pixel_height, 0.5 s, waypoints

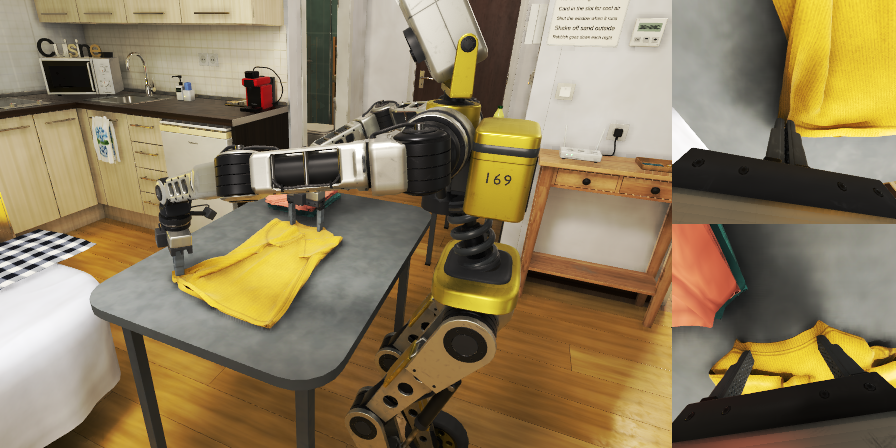R -84 530 1173, -1 100 -1, 88 0 -47, 88. L -372 519 867, -9 99 4, 49 8 -87, 2. Base. Camera 545, 1 41 91, 100 -2 0

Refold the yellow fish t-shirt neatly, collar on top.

R305224012500500500500 L147275028521437514501
